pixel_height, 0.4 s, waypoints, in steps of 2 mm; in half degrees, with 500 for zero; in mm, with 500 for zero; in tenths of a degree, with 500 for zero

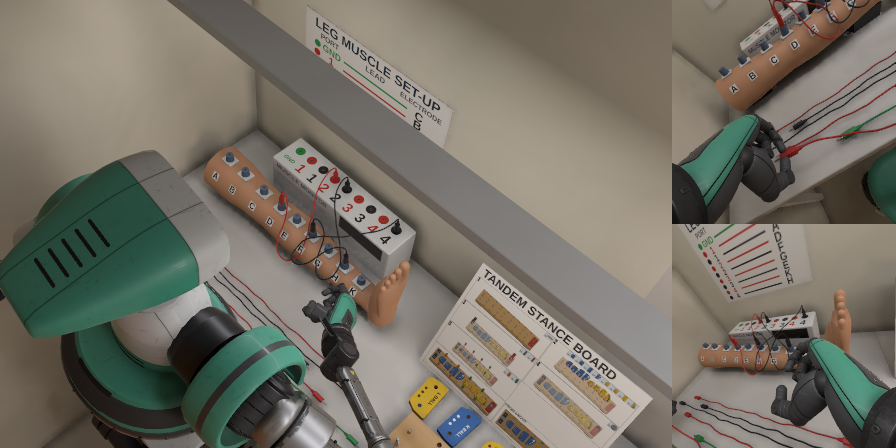R 35 1410 813, -58 57 59, 71 0 70, 12, tips 17 28 107, 17 66 108, 7 44 74, -10 40 66, -21 39 59. L -339 1547 1028, 7 99 -10, -74 -2 -67, 1, tips 18 -34 106, 19 -56 108, 7 -44 67, -10 -40 59, -21 -40 54. Base. Camera 2420, 5 81 58, 100 -6 0

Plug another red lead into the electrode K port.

R306288509503500493499t500500500i500499500m500500500r500500500l500501499 L193239465477513484499t500494498i501506497m500499496r500498497l500498497
